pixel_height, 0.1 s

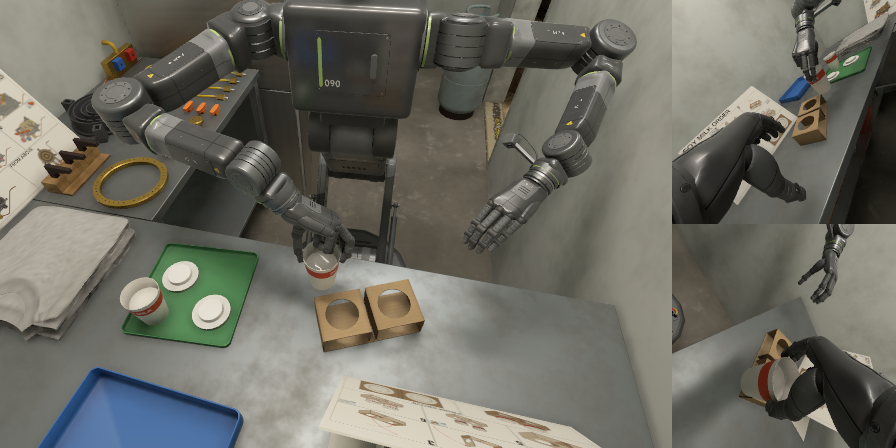R -32 609 435, 2 94 -33, 100 0 8, 68, tips 16 8 124, 24 95 127, 6 87 125, -10 43 56, -22 42 51. L 298 609 484, -32 91 -25, 73 41 55, 89, tips 15 5 124, 21 -99 125, 4 -99 125, -13 -99 122, -27 -96 106. Base. Camera 763, 0 76 65, 100 0 0

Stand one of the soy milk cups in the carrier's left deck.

R345261154499502500485t499510499i500501500m500492499r500500500l500500500 L481234154500500500499t500499500i500500500m500501499r500500500l499497498
